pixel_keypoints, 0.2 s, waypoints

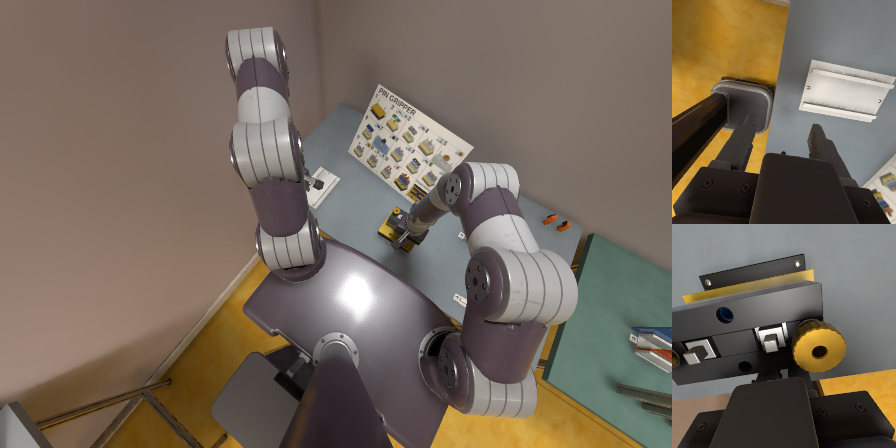R 246 57 884, 0 38 92, 82 53 -22, 13. L -131 -103 868, 0 37 93, 57 -76 31, 66. Base. Camera 913, 0 -38 -92

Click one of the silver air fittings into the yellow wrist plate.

R575504500561517501571526498 L457428500470443500455469500 B500500500
